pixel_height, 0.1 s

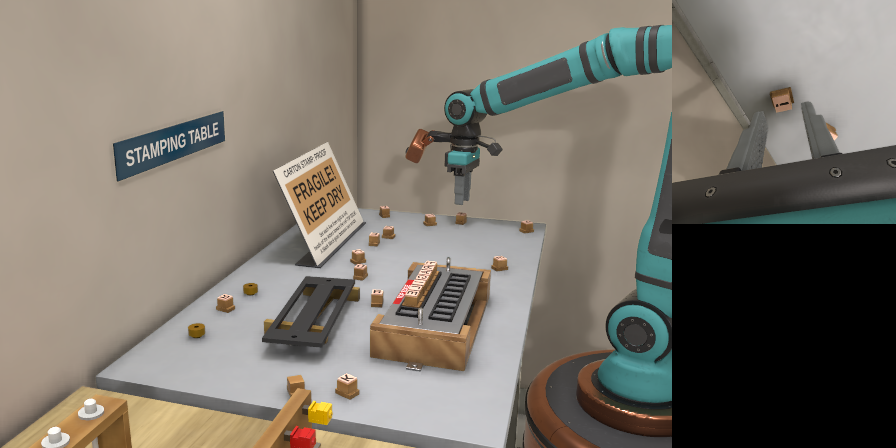R 310 460 1719, -1 100 -1, -47 -2 -88, 37. Camera 527, 0 29 96, 100 1 0

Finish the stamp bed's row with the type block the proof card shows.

R461198062501500500500
